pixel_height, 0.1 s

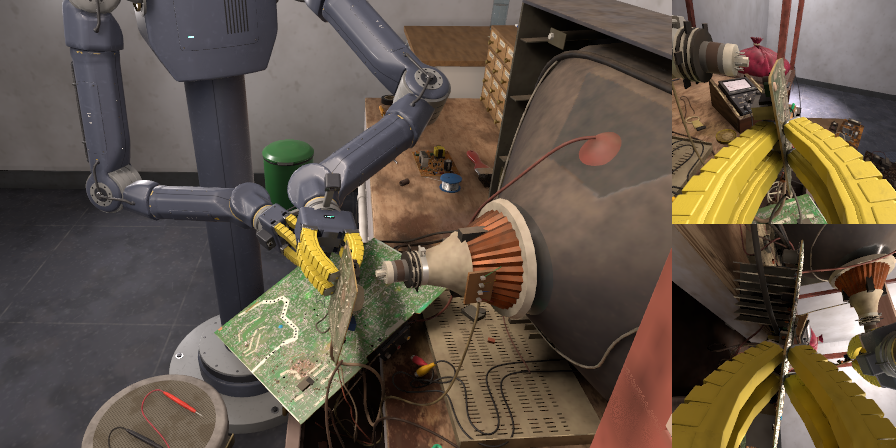R -34 628 861, 68 8 -73, -16 -95 -25, 1. L 3 494 612, 16 11 -98, -96 -23 -19, 1. Camera 685, 0 54 84, 100 0 0

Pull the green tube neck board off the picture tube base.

R318258057500500500499 L336297163491500516499
